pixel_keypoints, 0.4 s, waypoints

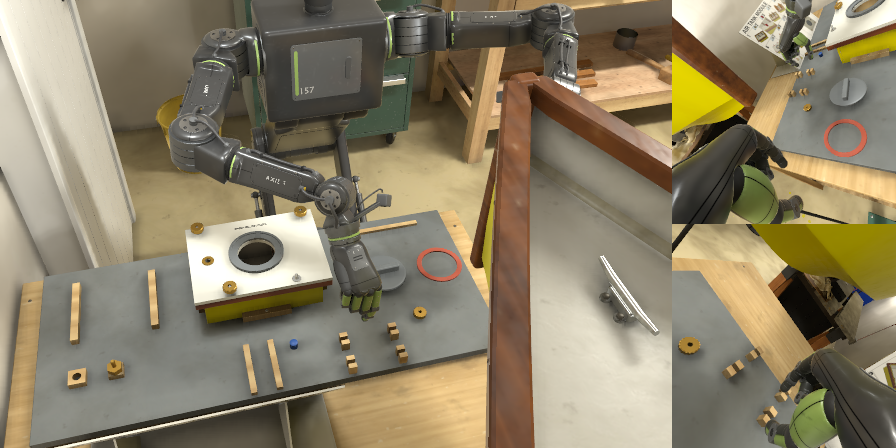R 42 156 1248, -12 75 65, 52 61 -60, 23, tips 15 20 124, 15 73 125, 7 44 74, -10 41 66, -21 39 60. L 361 -52 1348, -1 72 69, 54 -58 61, 22, tips 15 -21 124, 15 -73 125, 7 -43 74, -10 -40 66, -21 -39 60. Base. Camera 1095, 1 -71 -70

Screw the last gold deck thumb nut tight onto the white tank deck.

R585554547571604548589624549t500500500i500500500m500500500r500500500l500500500 L686392500677452501669471499t500501500i500500500m500500500r500500499l500500500
